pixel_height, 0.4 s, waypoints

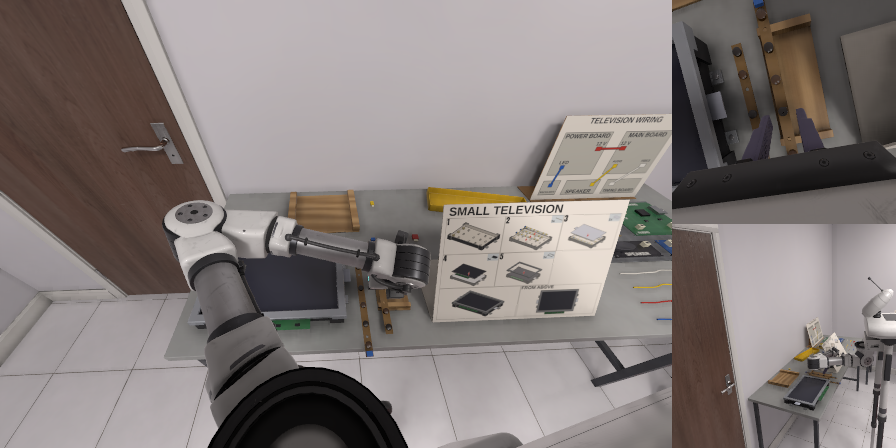R 127 564 337, -1 92 39, 100 0 2, 34. Base. Camera 623, 0 72 70, 100 0 0

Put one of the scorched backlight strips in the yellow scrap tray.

R381284030500500500500 B500500500
